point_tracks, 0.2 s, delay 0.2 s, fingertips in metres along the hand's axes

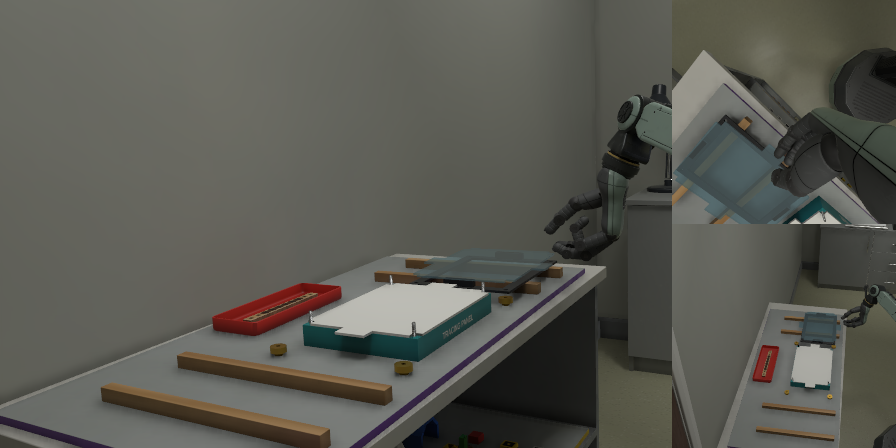R 419 23 1414, -77 43 47, 45 89 -7, 16, tips 19 38 149, 31 74 150, 8 74 149, -13 48 80. Base. Camera 370, -6 -99 -15
0: (618.1, 207.6, 1.358)
1: (552.9, 226.9, 1.415)
2: (562.0, 244.1, 1.413)
3 thumb: (0.019, 0.038, 0.149)
4 index: (0.031, 0.074, 0.150)
5 middle: (0.008, 0.074, 0.149)
6 ring: (-0.013, 0.048, 0.080)
base: (0.000, 0.000, 0.000)

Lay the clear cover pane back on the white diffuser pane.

0: (618.1, 218.2, 1.361)
1: (553.0, 236.8, 1.418)
2: (562.1, 254.1, 1.416)
